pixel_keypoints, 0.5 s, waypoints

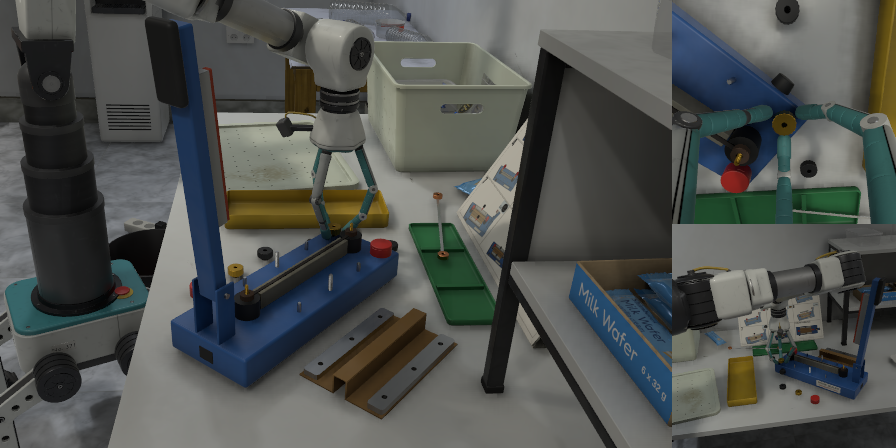R -4 6 1129, -4 89 45, 48 -38 79, 28, tips 0 -21 199, 18 10 200, -18 10 199. Base. Camera 1282, 4 -89 -45

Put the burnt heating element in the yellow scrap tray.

R501384492488498489505479495t500496500i503502500m497502500 B500500500
